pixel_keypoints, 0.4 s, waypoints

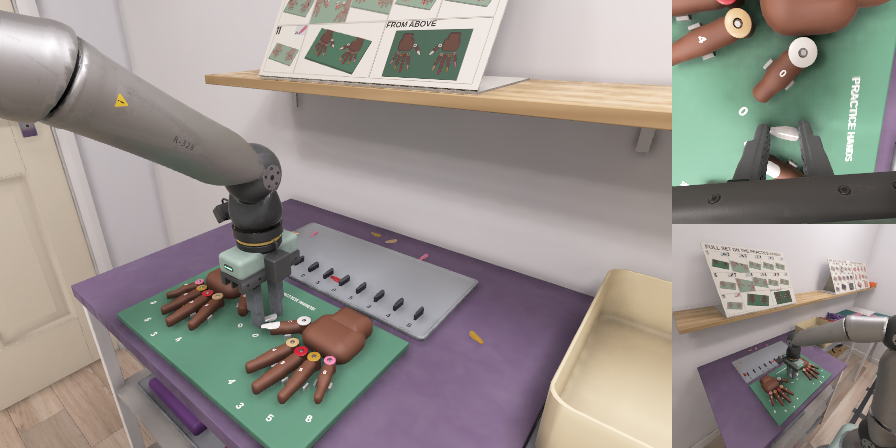R -105 136 632, 2 91 42, 63 -34 70, 26. Base. Camera 414, -2 -91 -42

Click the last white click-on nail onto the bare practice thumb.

R423528501418644497443619504 B500499500
